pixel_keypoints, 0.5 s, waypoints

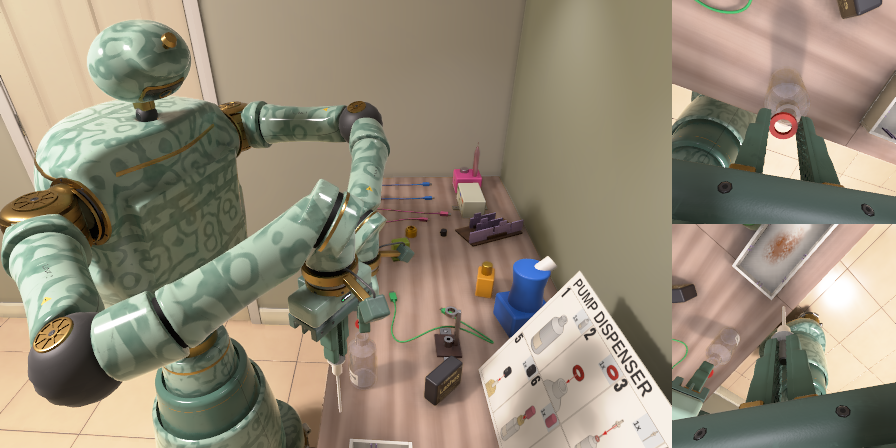R -1 173 610, 5 85 52, -65 42 -63, 7. L 52 183 843, 7 86 51, 7 51 -86, 25. Base. Camera 755, -6 -85 -52

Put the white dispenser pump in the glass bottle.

R493584501503678498493693503 L524584508528674501524641514 B500500500
